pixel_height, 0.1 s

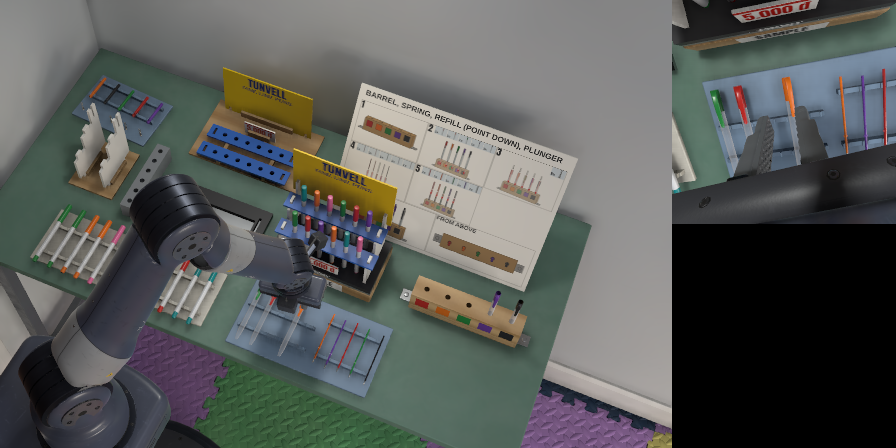R -9 1613 783, 5 98 18, 96 0 -28, 24. Base. Camera 1689, 3 86 51, 100 -4 0

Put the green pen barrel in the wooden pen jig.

R265295071484507505500 B500500500
